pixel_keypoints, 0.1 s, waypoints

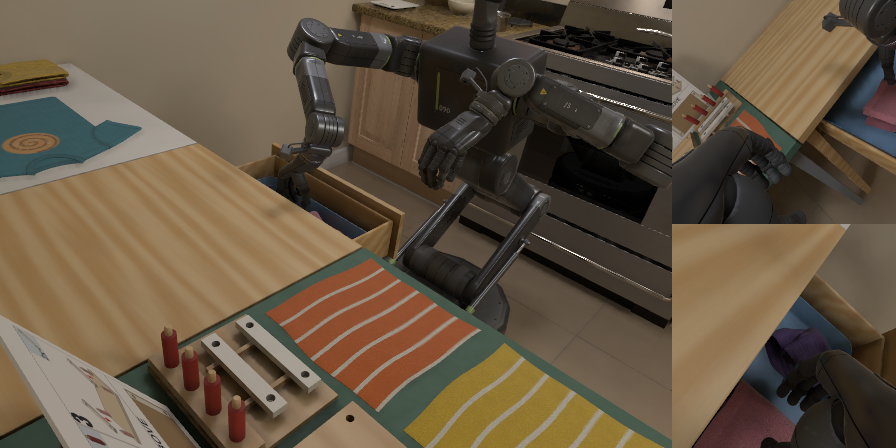R -97 -45 1266, 7 91 41, -73 -23 64, 42, tips 15 18 124, 21 76 125, 4 75 125, -13 75 121, -28 78 109. L 204 -92 1028, -9 84 54, 91 -16 39, 37, tips 15 -21 124, 21 -73 125, 4 -72 125, -12 -73 122, -27 -75 109. Base. Camera 739, 9 -84 -54

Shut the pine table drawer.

R454353496471429483451427488t500500500i500500500m500501500r500500500l500500500 L614343500613426500590431500t500500500i501500500m500500500r500501500l500500500 B500500500
